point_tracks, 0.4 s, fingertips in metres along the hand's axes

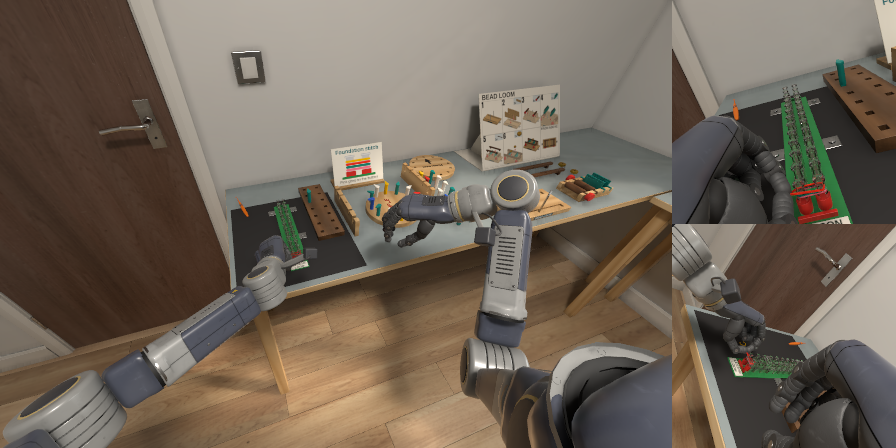R 132 32 613, -32 63 71, -87 -49 4, 14, tips 15 32 124, 21 62 126, 3 61 125, -13 62 122, -27 64 110. L -128 89 770, 22 32 92, 46 80 -39, 0, tips 17 -41 107, 19 -51 108, 6 -45 63, -10 -43 56, -22 -42 51. Base. Camera 597, 0 -76 -65
0: (425.4, 200.2, 0.529)
1: (402.1, 241.6, 0.613)
2: (388.3, 234.0, 0.614)
3 thumb: (0.015, 0.032, 0.124)
4 index: (0.021, 0.062, 0.126)
5 middle: (0.003, 0.061, 0.125)
6 ring: (-0.013, 0.062, 0.122)
7 little: (-0.027, 0.064, 0.110)
10: (269.2, 244.5, 0.660)
11: (289.8, 258.4, 0.766)
12: (287.0, 252.3, 0.774)
13 thumb: (0.017, -0.041, 0.107)
14 index: (0.019, -0.051, 0.108)
15 middle: (0.006, -0.045, 0.063)
16 ring: (-0.010, -0.043, 0.056)
17 little: (-0.022, -0.042, 0.051)
base: (0.000, 0.000, 0.000)

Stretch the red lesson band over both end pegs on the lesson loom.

0: (425.4, 200.2, 0.528)
1: (402.1, 241.7, 0.613)
2: (388.3, 234.0, 0.614)
3 thumb: (0.015, 0.033, 0.124)
4 index: (0.021, 0.061, 0.126)
7 little: (-0.027, 0.063, 0.109)
10: (269.6, 242.8, 0.664)
11: (289.8, 256.9, 0.771)
12: (287.0, 250.8, 0.779)
13 thumb: (0.018, -0.047, 0.103)
14 index: (0.020, -0.045, 0.105)
15 middle: (0.006, -0.045, 0.064)
